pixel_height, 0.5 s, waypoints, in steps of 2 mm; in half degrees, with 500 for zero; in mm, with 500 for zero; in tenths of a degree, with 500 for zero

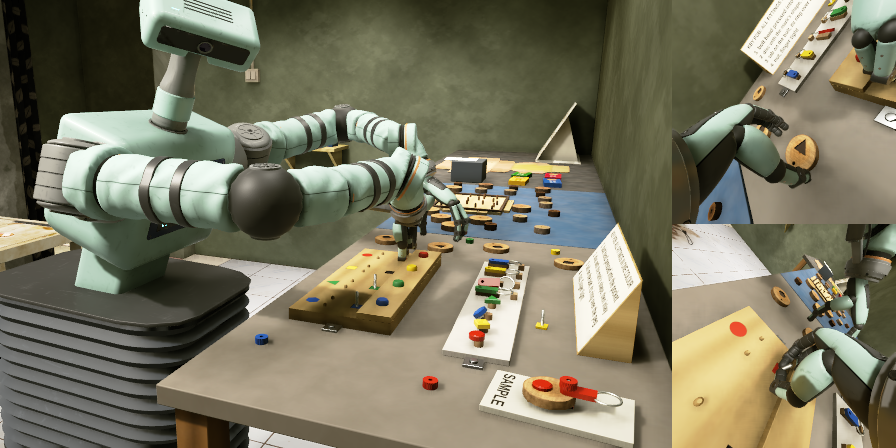R 128 304 1003, 1 100 4, 32 -4 95, 0, tips 15 31 89, 17 43 90, 5 38 53. L 214 282 1124, 0 100 0, -85 -1 53, 60, tips 13 -3 104, 20 -76 105, 5 -76 105. Base. Camera 1118, 0 23 97, 100 -1 0

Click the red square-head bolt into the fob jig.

R404258408500500500500t500500501i500500500m500500500 L439232418500500500501t500500500i500500500m500500500 B500500500
